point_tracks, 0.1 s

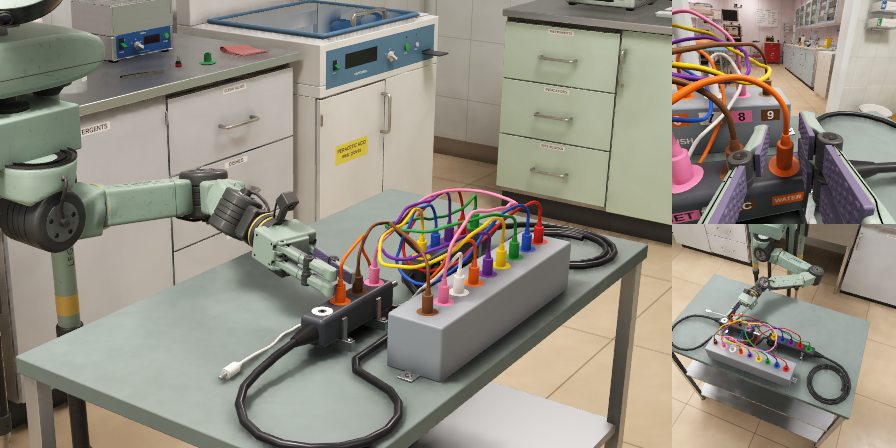R -2 77 1657, 66 38 -65, -74 18 -65, 26. Base. Camera 1576, 1 -94 -33
0: (282.6, 243.1, 1.735)
1: (345.1, 271.6, 1.672)
2: (321.8, 278.2, 1.642)
base: (0.000, 0.000, 0.000)

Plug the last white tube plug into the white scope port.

0: (281.0, 242.4, 1.738)
1: (343.3, 270.9, 1.675)
2: (320.1, 277.4, 1.645)
